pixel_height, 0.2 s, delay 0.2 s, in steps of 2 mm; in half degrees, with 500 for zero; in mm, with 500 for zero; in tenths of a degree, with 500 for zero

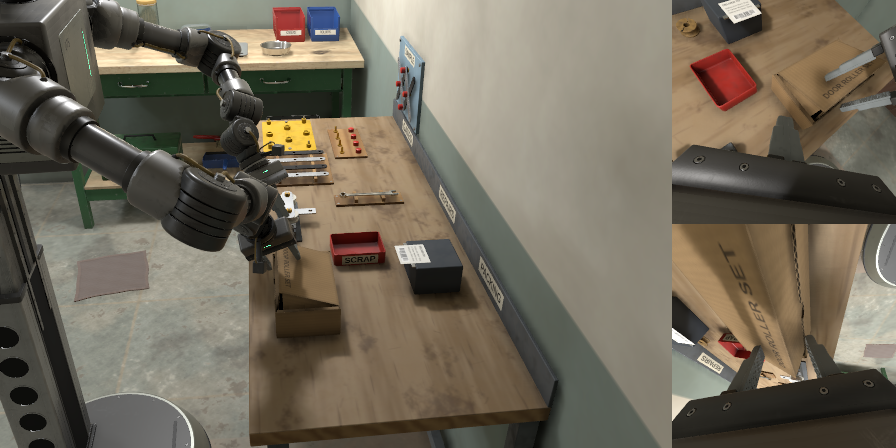R -111 788 1152, 27 85 46, -93 35 -11, 58. L -118 752 1288, 50 75 -43, -66 1 -75, 0. Base. Camera 1742, 1 52 86, 100 -1 0

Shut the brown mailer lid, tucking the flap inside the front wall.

R279266467495500539499 L287213495501532502501 B500500500
